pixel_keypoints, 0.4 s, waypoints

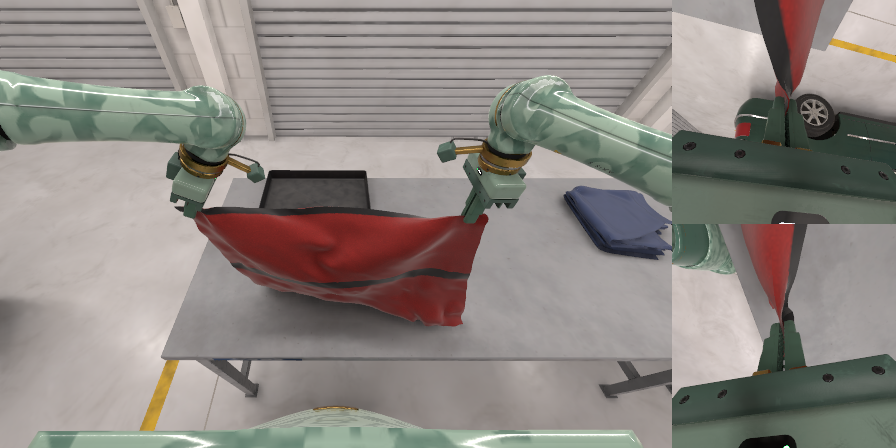R 263 -18 517, 0 66 75, -1 -75 66, 4. L -277 -27 503, -50 57 65, 0 75 -66, 2. Base. Head 0 49. Camera 1565, 0 -66 -75

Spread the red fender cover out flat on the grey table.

R669386446641477451635461460 L359387445348464457351455451 B500500500 E499500
